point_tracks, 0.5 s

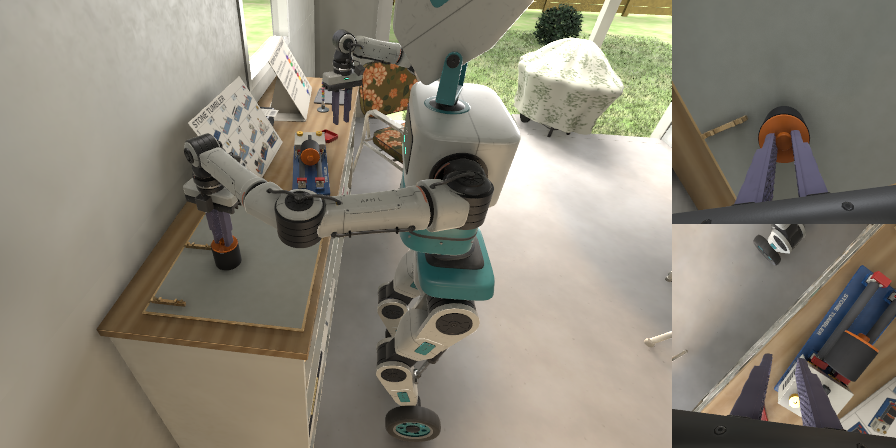R 18 -375 1342, -3 77 64, -87 29 -39, 32. L -292 39 971, -2 76 65, 93 25 -26, 20. Base. Camera 750, 2 -77 -64
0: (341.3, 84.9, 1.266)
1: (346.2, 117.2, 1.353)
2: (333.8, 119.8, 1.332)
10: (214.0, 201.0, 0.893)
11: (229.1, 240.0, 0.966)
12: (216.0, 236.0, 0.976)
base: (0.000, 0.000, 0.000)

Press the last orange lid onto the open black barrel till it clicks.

0: (340.6, 85.0, 1.266)
1: (345.6, 117.3, 1.353)
2: (333.2, 120.0, 1.333)
10: (213.2, 201.2, 0.893)
11: (225.4, 239.2, 0.968)
12: (218.8, 237.2, 0.973)
